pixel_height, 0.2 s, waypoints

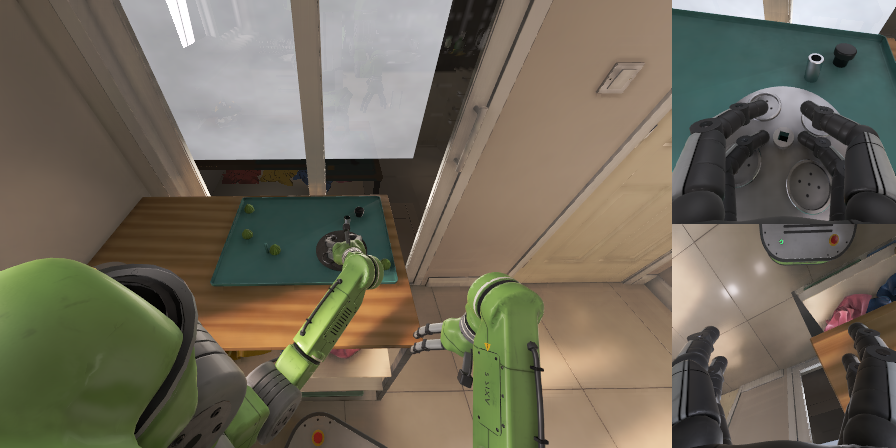R 252 604 174, 0 100 0, -91 0 42, 126, tips 18 -74 147, 18 74 147, -18 74 147, -18 -74 147. L 18 629 524, -17 56 81, 98 0 21, 32, tips 18 24 147, 18 -24 146, -18 -24 147, -18 24 146. Base. Head 25 46. Camera 664, 0 72 70, 100 0 0

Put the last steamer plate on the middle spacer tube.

R448356060 L340242035500500500497t500497500i500502500m500503500r500498500 B500500500 E499500
